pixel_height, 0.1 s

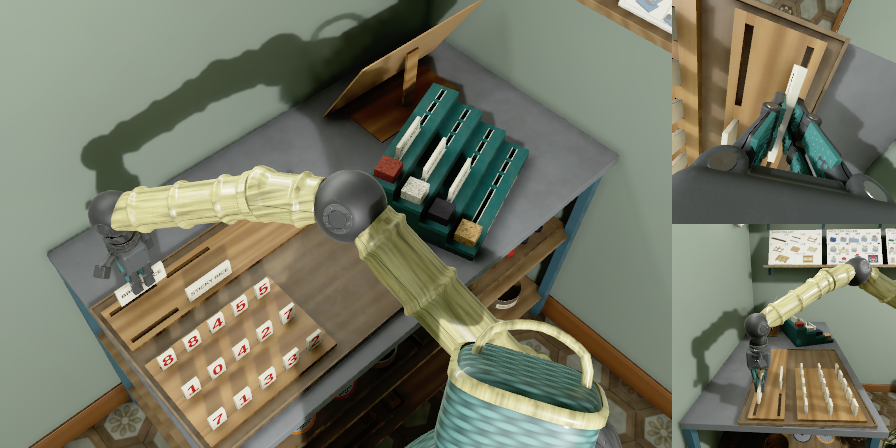R -419 1253 803, 0 100 0, -68 -1 73, 8. Base. Camera 1337, 0 80 60, 100 0 0

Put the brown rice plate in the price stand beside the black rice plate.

R160270096500498500492 B500500500
